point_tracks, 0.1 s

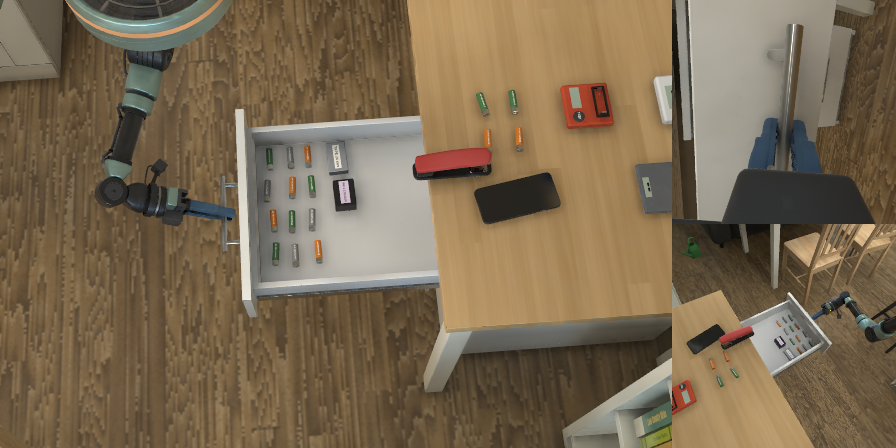R -225 -20 1922, 91 18 38, -42 35 84, 12. Camera 1818, -2 -35 -94
0: (170.6, 203.0, 1.876)
1: (229.3, 210.9, 1.909)
2: (224.3, 216.3, 1.935)

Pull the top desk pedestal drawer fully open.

0: (164.7, 203.8, 1.875)
1: (222.4, 213.2, 1.913)
2: (219.3, 216.6, 1.929)
